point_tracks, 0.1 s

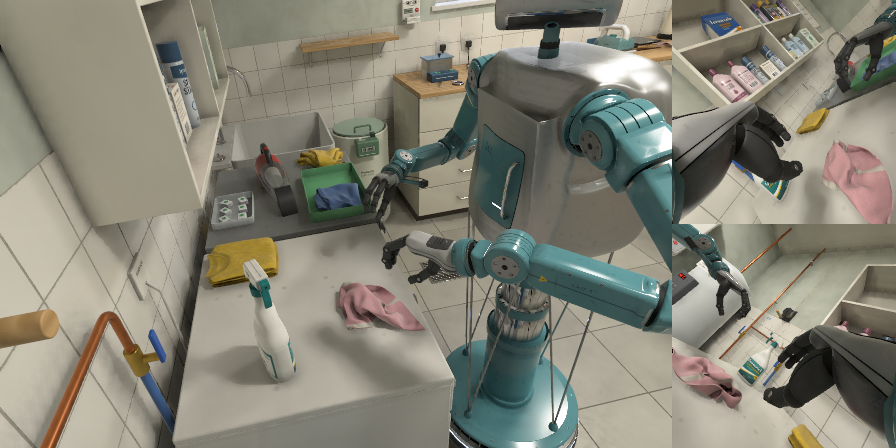R 103 -31 1066, -32 92 -22, -39 -35 -85, 46, tips 15 16 125, 21 77 126, 4 77 126. L 133 90 805, -37 59 72, 75 64 -13, 36, tips 15 -21 124, 21 -72 125, 4 -72 125. Base. Camera 1555, -10 -84 -53
0: (387.7, 170.5, 1.092)
1: (378.0, 215.7, 1.093)
2: (370.2, 206.5, 1.038)
3: (0.015, 0.016, 0.125)
4: (0.021, 0.077, 0.126)
5: (0.004, 0.077, 0.126)
10: (435.2, 234.3, 0.719)
11: (413.0, 277.8, 0.801)
12: (391.1, 259.3, 0.809)
13: (0.015, -0.021, 0.124)
14: (0.021, -0.072, 0.125)
15: (0.004, -0.072, 0.125)
base: (0.000, 0.000, 0.000)

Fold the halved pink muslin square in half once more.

0: (387.8, 170.7, 1.092)
1: (378.1, 215.8, 1.093)
2: (370.3, 206.6, 1.038)
3: (0.016, 0.017, 0.125)
5: (0.004, 0.078, 0.126)
10: (448.7, 251.5, 0.728)
11: (423.2, 293.2, 0.808)
12: (401.0, 275.5, 0.812)
15: (0.003, -0.072, 0.126)
